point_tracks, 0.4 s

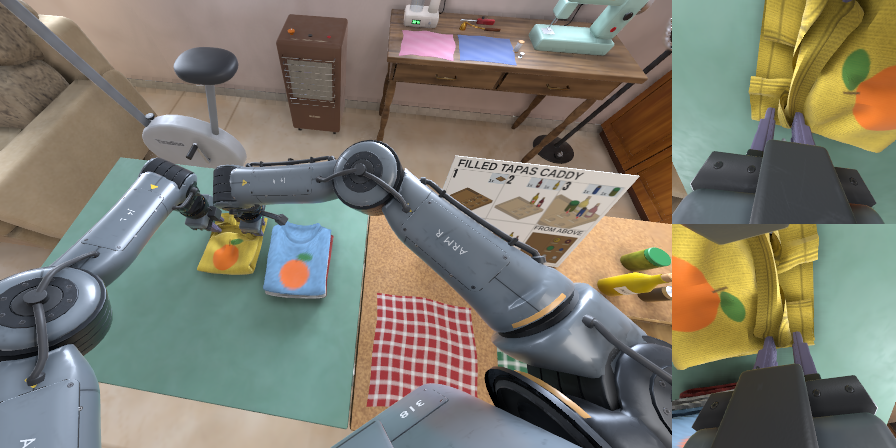R -248 13 723, -14 36 92, 5 -93 37, 26. L -387 1 729, -6 35 94, -5 93 -35, 27. Camera 1489, 0 -43 -90
0: (250.3, 211.9, 0.612)
1: (257.0, 233.7, 0.715)
2: (259.5, 220.4, 0.731)
10: (196.9, 208.1, 0.617)
11: (214.4, 230.0, 0.721)
12: (217.7, 216.6, 0.737)

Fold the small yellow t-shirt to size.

0: (250.6, 211.4, 0.614)
1: (257.2, 233.2, 0.716)
2: (259.7, 220.0, 0.733)
10: (197.2, 207.7, 0.618)
11: (214.5, 229.6, 0.722)
12: (217.9, 216.3, 0.738)
